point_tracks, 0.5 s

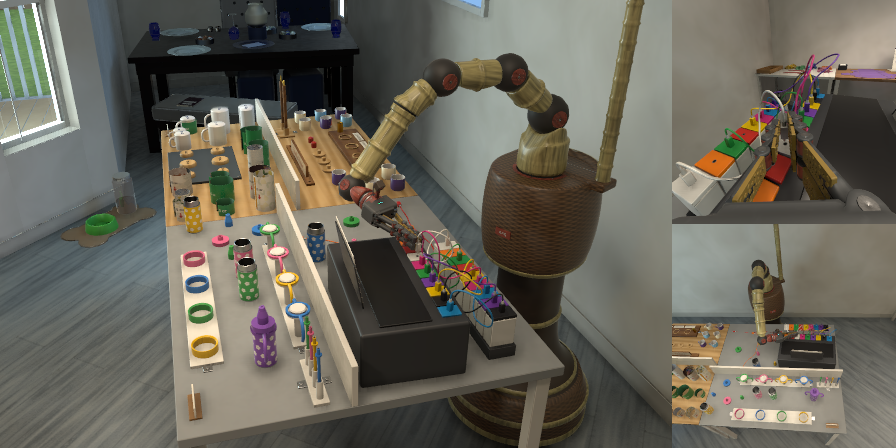R 215 41 1823, 60 54 -59, -79 30 -54, 11. Base. Camera 1102, -1 -88 -47
0: (384.9, 214.8, 1.894)
1: (417.1, 236.2, 1.832)
2: (408.8, 239.7, 1.815)
base: (0.000, 0.000, 0.000)

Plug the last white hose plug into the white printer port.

0: (384.9, 218.5, 1.899)
1: (415.6, 240.6, 1.834)
2: (410.3, 242.9, 1.823)
